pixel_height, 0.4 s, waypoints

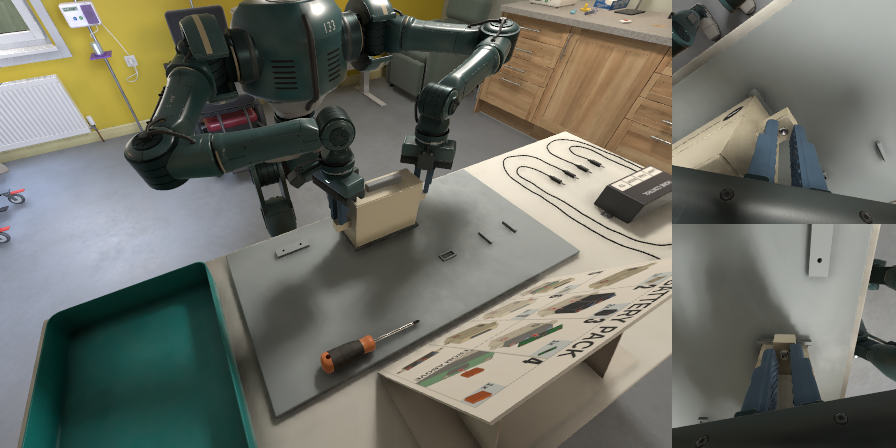R -9 464 498, 1 100 0, -65 1 76, 14. L 191 465 597, 0 100 0, 95 0 -31, 14. Base. Camera 571, -2 70 71, 100 3 0

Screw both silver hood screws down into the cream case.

R338215106500466500500 L420186105500465500500 B500501500
